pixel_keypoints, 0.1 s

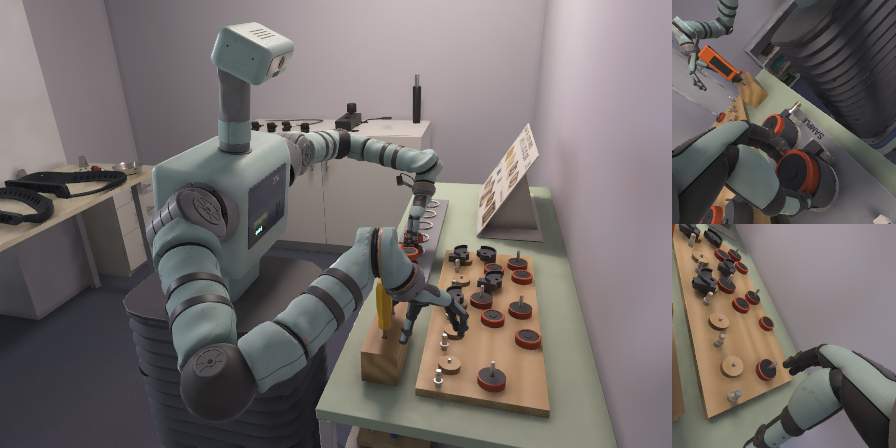R 162 186 835, 5 92 40, 97 -13 19, 81, tips 13 -10 103, 20 89 104, 5 90 105. L 220 32 1378, 3 91 42, 29 -41 86, 43, tips 13 -10 104, 21 -65 105, 5 -65 105. Base. Camera 661, -5 -92 -40

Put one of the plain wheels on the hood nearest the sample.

R596570500566670500621654500t500500500i500500500m500500500 L579457500579508503575525498t500501500i500499500m500499500 B500500500
